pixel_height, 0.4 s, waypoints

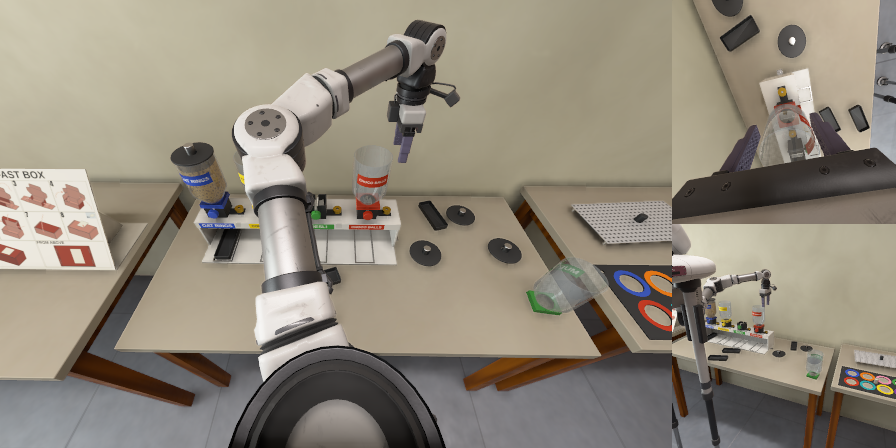R 164 359 572, 0 100 0, -2 0 -100, 70. Base. Head 1 49. Camera 733, 0 75 66, 100 0 0

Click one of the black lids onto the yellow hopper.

R417178295500500500475 B501500500
